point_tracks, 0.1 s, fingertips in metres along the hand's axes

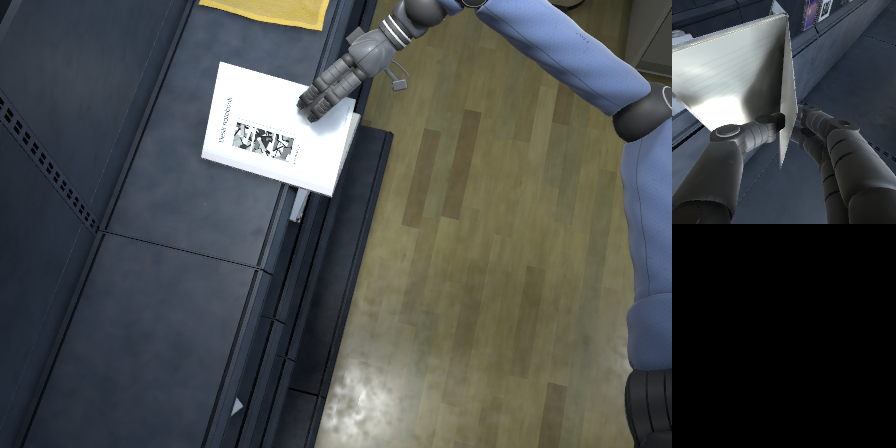R -40 -211 1430, -74 62 27, -17 22 -96, 0, tips 0 -8 176, 15 10 177, -15 10 177. Camera 1687, -1 -38 -93
0: (362.7, 60.0, 1.397)
1: (313.6, 104.7, 1.439)
2: (311.4, 105.6, 1.420)
3 thumb: (0.000, -0.008, 0.176)
4 index: (0.015, 0.010, 0.177)
5 middle: (-0.015, 0.010, 0.177)

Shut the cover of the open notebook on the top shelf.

0: (362.7, 60.0, 1.397)
1: (313.6, 104.7, 1.440)
2: (311.4, 105.6, 1.420)
3 thumb: (0.000, -0.010, 0.176)
4 index: (0.015, 0.011, 0.178)
5 middle: (-0.015, 0.012, 0.177)
